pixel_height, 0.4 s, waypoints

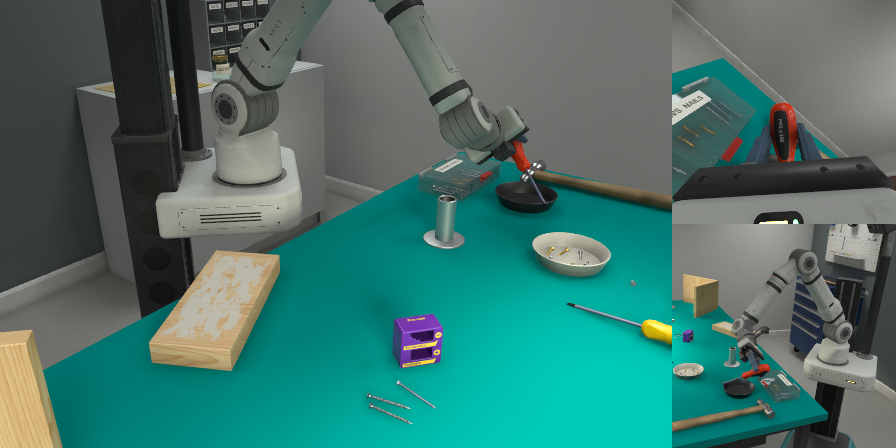R 346 358 1138, 59 39 71, 70 -69 -20, 35. Camera 457, 0 42 91, 100 0 0

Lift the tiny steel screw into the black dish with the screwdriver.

R515129132500500500494
